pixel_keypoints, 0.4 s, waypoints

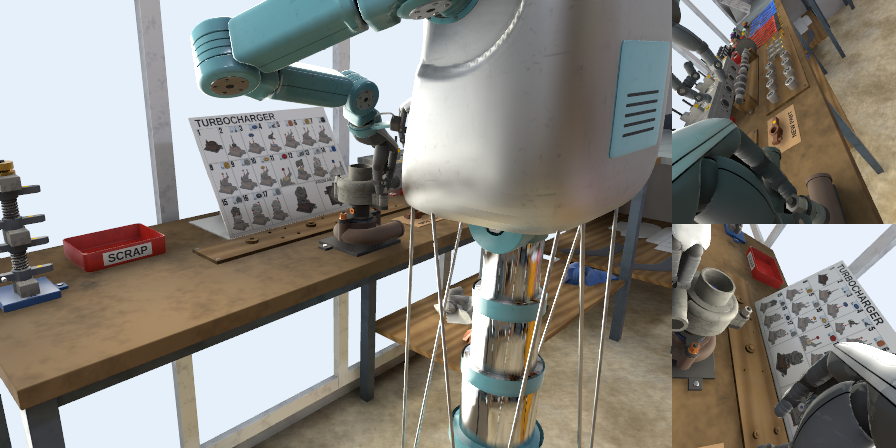R 191 -198 1323, 0 95 30, -100 0 2, 17, tips 15 25 124, 16 69 126, 6 44 74. L 98 -79 1139, 0 96 29, -49 25 -84, 7, tips 16 -30 125, 16 -62 126, 6 -44 74. Base. Camera 406, 0 -95 -30

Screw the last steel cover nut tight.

R579301500586377500568377500t500500500i500500500m500500500 L547356499544444502548441497t501485496i502517494m500500499 B500500500
